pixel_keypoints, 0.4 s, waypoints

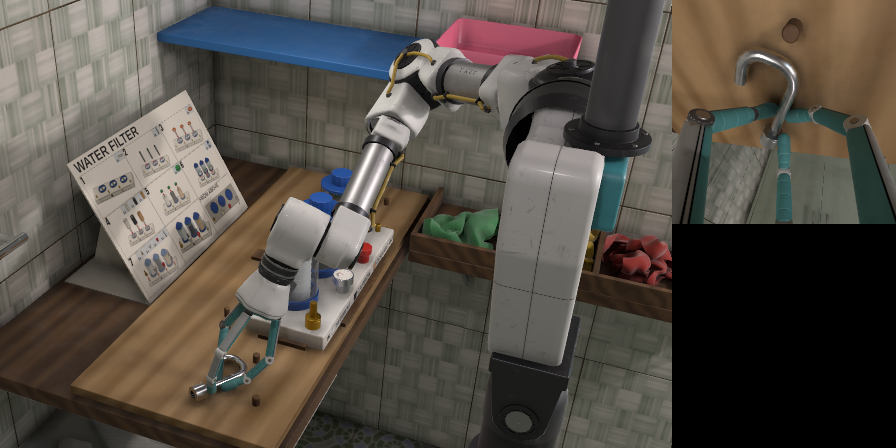R -184 257 1326, -43 87 25, 52 47 -72, 20, tips 0 -14 200, 3 5 198, -25 14 199. Base. Camera 1702, 5 -87 -50

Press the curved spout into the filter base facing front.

R425630489384712481393728493t500511496i497488496m501500500 B500500500
